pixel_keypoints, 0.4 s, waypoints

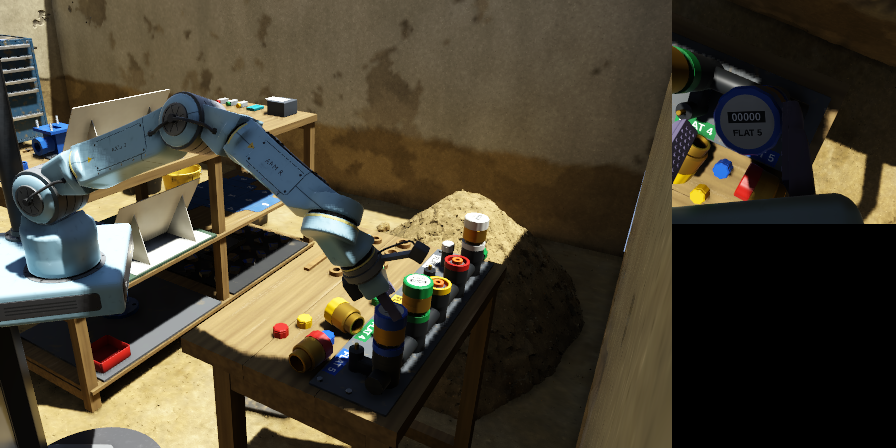R 95 143 909, 52 77 36, 4 41 -91, 71. Base. Camera 674, 3 -91 -41

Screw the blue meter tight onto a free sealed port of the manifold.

R518569518552628514558671521 B500500500
